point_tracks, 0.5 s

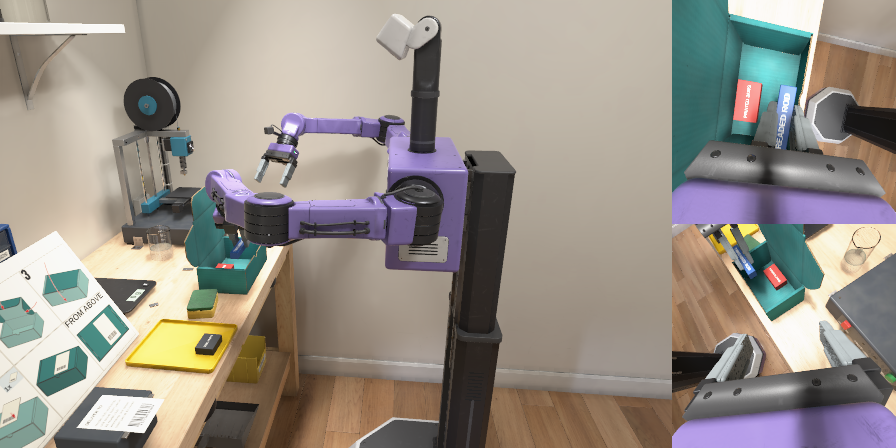R -209 -141 1549, -34 91 -25, -85 -19 49, 94. L -265 48 1348, 7 69 72, 99 3 -12, 21. Base. Camera 670, -1 -93 -37
0: (283.9, 146.9, 1.578)
1: (284.2, 181.8, 1.521)
2: (256.5, 176.6, 1.577)
10: (230.8, 209.7, 1.261)
11: (247.5, 240.2, 1.345)
12: (233.2, 239.7, 1.350)
base: (0.000, 0.000, 0.000)

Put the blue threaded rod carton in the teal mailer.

0: (283.8, 146.8, 1.577)
1: (284.2, 181.7, 1.520)
2: (256.4, 176.6, 1.576)
10: (233.2, 208.5, 1.271)
11: (249.1, 238.6, 1.356)
12: (235.5, 238.1, 1.361)
